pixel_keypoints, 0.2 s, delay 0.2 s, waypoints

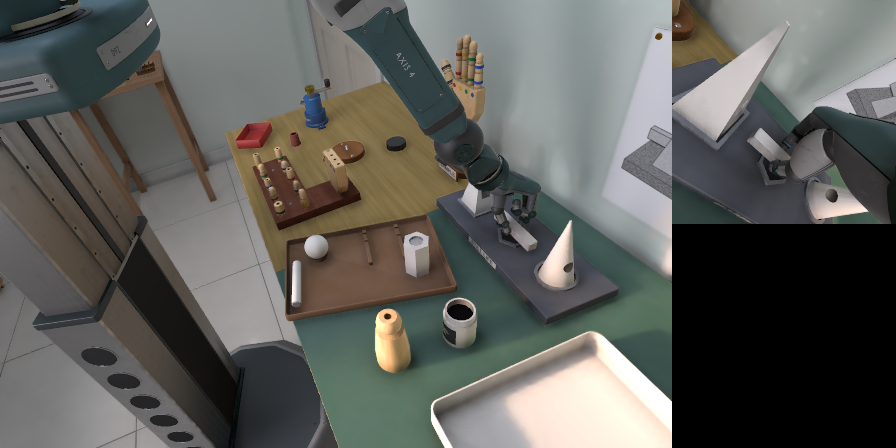R 339 4 778, 19 83 52, 96 -27 9, 5, tips 14 33 124, 16 61 125, 7 45 62. Camera 602, -17 -74 -65

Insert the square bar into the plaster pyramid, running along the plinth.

R678418501668505501683499501t500498500i500502500m500500500
